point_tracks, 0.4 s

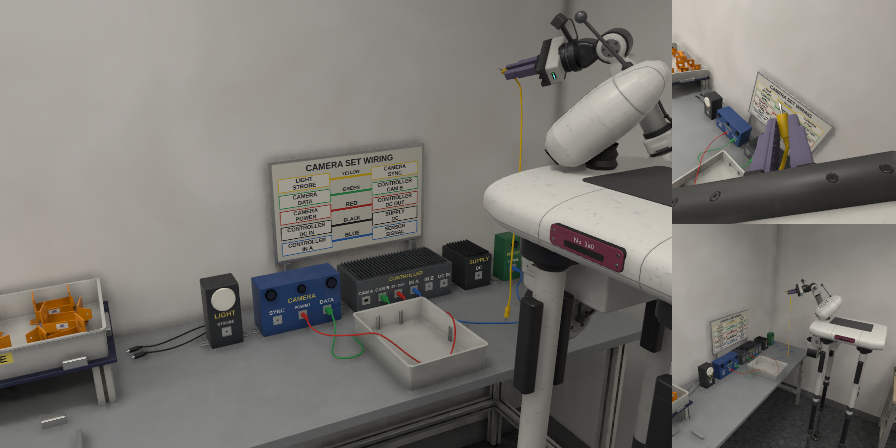R 406 -353 1404, -79 9 61, 34 -76 55, 11. Base. Camera 838, -3 -95 -32
0: (562.9, 57.3, 1.330)
1: (509.0, 74.8, 1.395)
2: (511.5, 66.4, 1.412)
base: (0.000, 0.000, 0.000)

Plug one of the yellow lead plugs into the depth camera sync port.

0: (562.7, 57.4, 1.331)
1: (509.3, 73.3, 1.398)
2: (510.9, 67.9, 1.409)
